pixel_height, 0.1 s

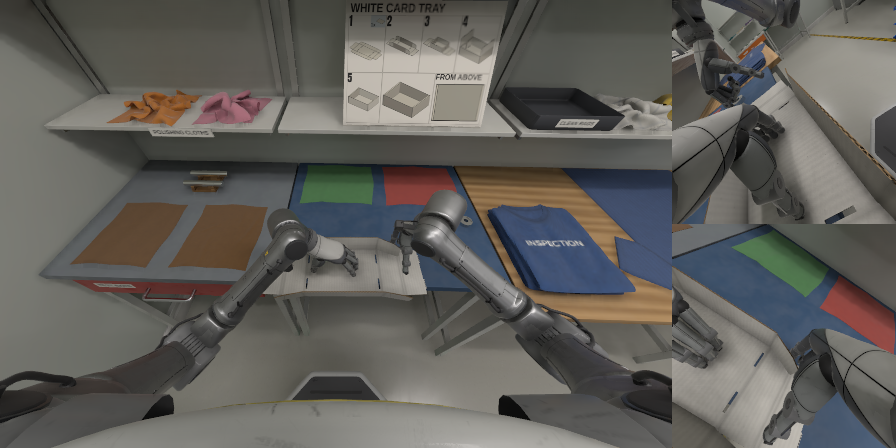R 183 575 357, -12 93 -34, -4 34 94, 74, tips 9 -10 133, 16 113 134, 7 47 80, -11 43 71. L -8 622 331, 3 100 2, -100 3 -1, 104, tips 9 9 132, 25 -112 135, 7 -112 136, -11 -113 131. Base. Head 0 50. Camera 639, 0 77 64, 100 0 0

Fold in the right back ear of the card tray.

R394258066499500500499t500500500i500498501m500500500r500500500 L332272006499499504498t501496501i500499500m497500501r500500500 B500500500 E500500
